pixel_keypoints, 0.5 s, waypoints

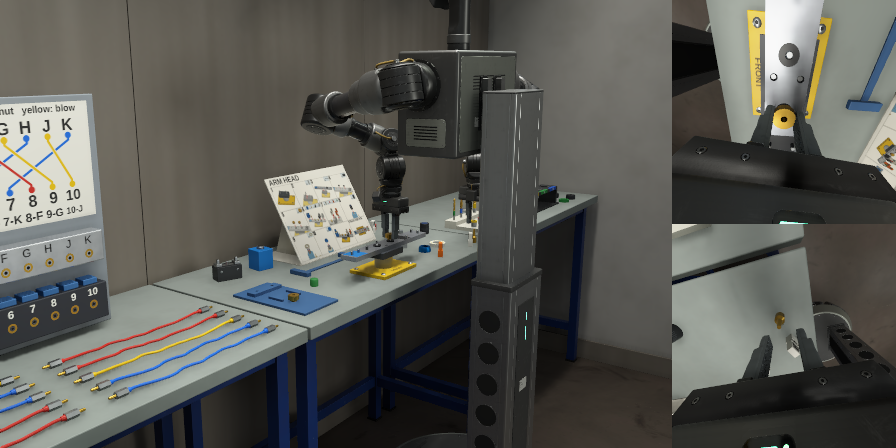R 490 -12 2459, 1 98 21, 79 13 -60, 35. L 168 32 2165, 1 98 22, -69 -15 71, 27. Base. Camera 613, -1 -98 -22

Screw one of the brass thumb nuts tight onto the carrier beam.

R638444500 L553457500554513497551515503 B500500500
